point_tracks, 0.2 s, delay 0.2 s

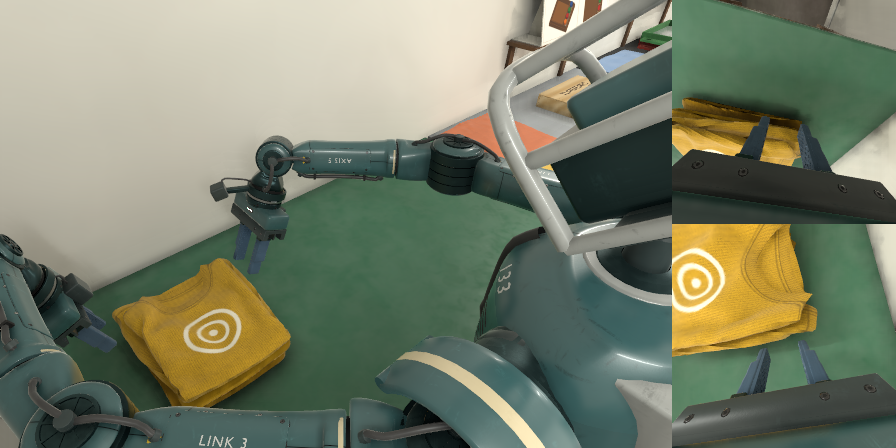R -167 68 846, -31 88 35, -64 -47 61, 40. L -369 172 709, 28 60 75, -64 -47 61, 40. Base. Camera 638, -1 -79 -62
0: (262.0, 201.5, 0.803)
1: (254.6, 267.7, 0.828)
2: (237.8, 251.0, 0.864)
10: (41.1, 296.3, 0.619)
11: (93.8, 321.1, 0.727)
12: (106.3, 344.8, 0.690)
base: (0.000, 0.000, 0.000)

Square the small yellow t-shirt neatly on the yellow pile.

0: (268.2, 199.0, 0.808)
1: (258.7, 265.2, 0.828)
2: (241.6, 248.8, 0.865)
10: (42.9, 287.5, 0.613)
11: (94.2, 316.6, 0.719)
12: (105.1, 337.9, 0.686)
